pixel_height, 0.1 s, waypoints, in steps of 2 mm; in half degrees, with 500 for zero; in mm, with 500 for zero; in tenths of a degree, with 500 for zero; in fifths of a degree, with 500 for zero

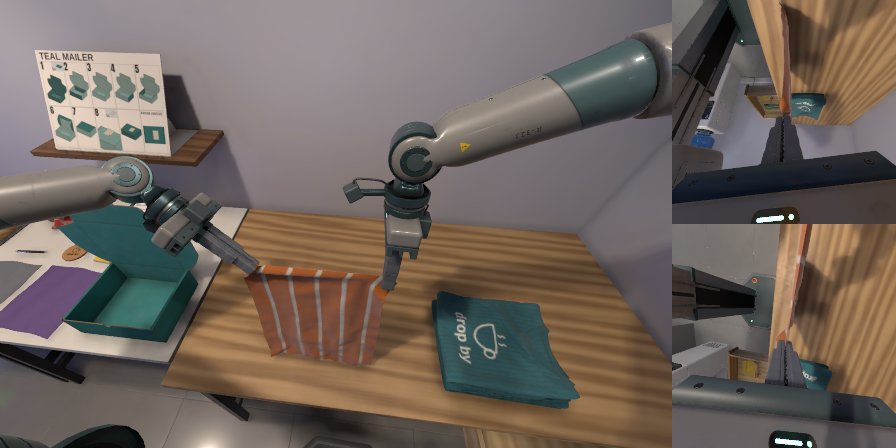R 102 445 284, -3 98 -18, 14 19 97, 2. L -176 446 323, 72 66 -23, 14 18 97, 2. Base. Head 8 45. Camera 1660, 0 71 70, 100 0 0

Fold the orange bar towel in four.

R386275594507501499498 L256261592507500500498 B501500500 E498500
